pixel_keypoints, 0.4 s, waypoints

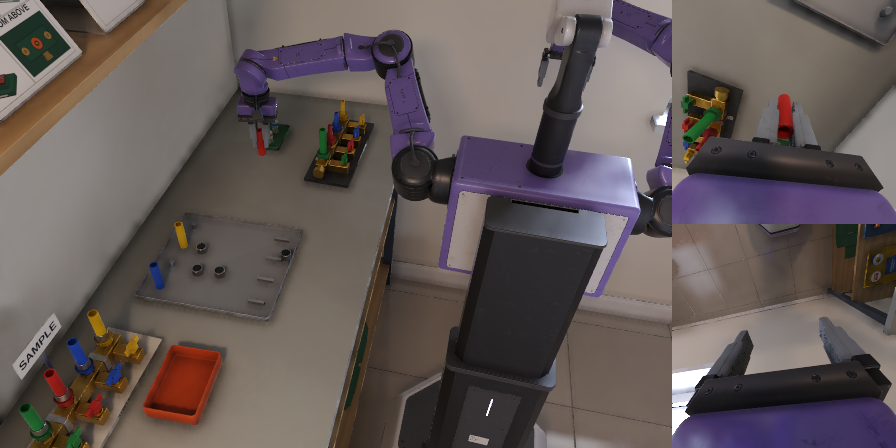R 587 -367 1501, 1 73 68, -97 -17 19, 94. L -198 -218 1521, 0 74 68, -100 -3 4, 19. Base. Camera 1046, -1 -73 -68

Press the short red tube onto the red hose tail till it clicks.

R735223500745293500700284500 L469272541467332537475330542 B500500500
